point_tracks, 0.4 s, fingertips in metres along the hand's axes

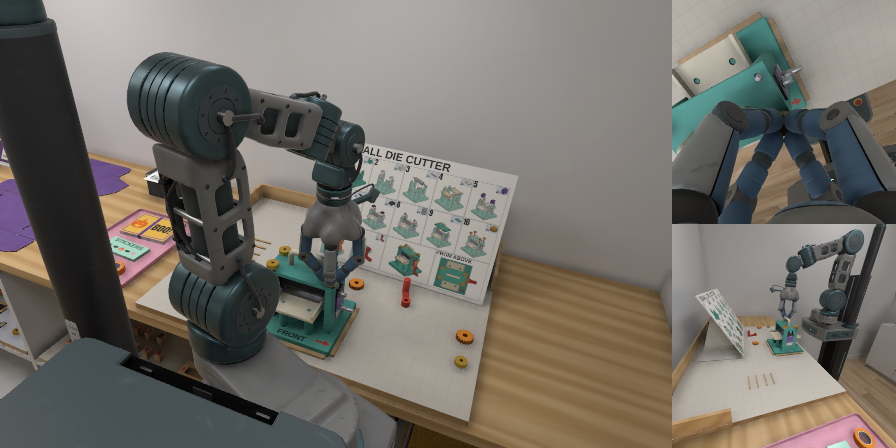R -9 92 869, -3 85 53, -7 52 -85, 9, tips 0 -14 158, 14 0 157, 0 14 157, -14 0 157. Base. Camera 711, 5 -85 -52
0: (332.3, 217.2, 0.805)
1: (330.9, 267.5, 0.881)
2: (329.7, 277.0, 0.856)
3 thumb: (0.000, -0.014, 0.158)
4 index: (0.014, 0.000, 0.157)
5 middle: (0.000, 0.014, 0.157)
6 ring: (-0.014, 0.000, 0.157)
base: (0.000, 0.000, 0.000)

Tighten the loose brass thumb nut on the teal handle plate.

0: (332.1, 215.8, 0.804)
1: (329.9, 266.7, 0.878)
2: (329.8, 275.9, 0.854)
3 thumb: (0.000, -0.013, 0.158)
5 middle: (0.000, 0.014, 0.158)
6 ring: (-0.014, 0.000, 0.158)
base: (0.000, 0.000, 0.001)
